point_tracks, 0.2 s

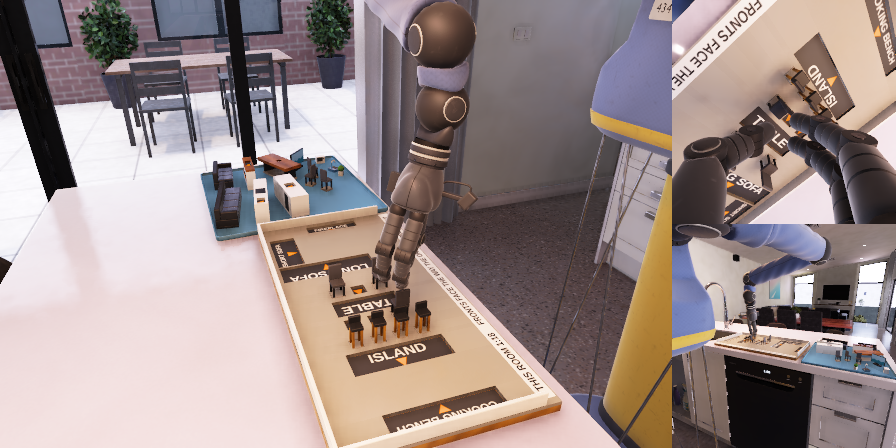R 99 76 779, -21 94 28, -42 17 -89, 15, tips 0 -22 177, 15 16 178, -15 15 178. Base. Camera 515, -3 -89 -45
0: (415.8, 199.0, 0.745)
1: (399.9, 267.3, 0.794)
2: (393.2, 272.9, 0.764)
3: (0.000, -0.022, 0.177)
4: (0.015, 0.016, 0.178)
5: (-0.015, 0.015, 0.178)
base: (0.000, 0.000, 0.000)

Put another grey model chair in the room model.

0: (405.0, 176.8, 0.774)
1: (391.3, 243.7, 0.825)
2: (384.0, 248.3, 0.795)
3: (0.000, -0.019, 0.176)
4: (0.015, 0.017, 0.178)
5: (-0.015, 0.017, 0.178)
